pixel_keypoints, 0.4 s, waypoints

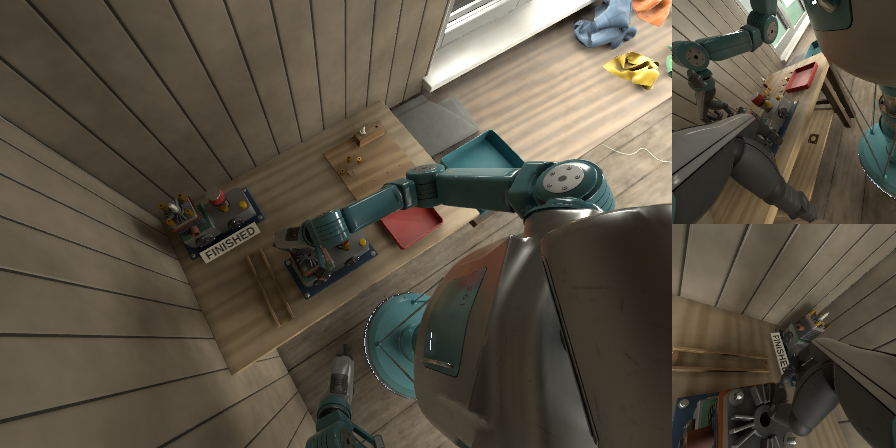R -112 70 844, 2 34 94, -98 -20 10, 3, tips 17 33 107, 19 58 108, 6 44 64. L 19 349 744, 3 35 94, -5 94 -35, 64, tips 15 7 124, 15 -100 125, 7 -44 75. Base. Camera 993, -3 -35 -94

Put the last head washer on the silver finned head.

R450517500463538499452536500t500495500i500506500m500500502 L507726500506751498508688502t500500500i500499500m500500500 B500500500
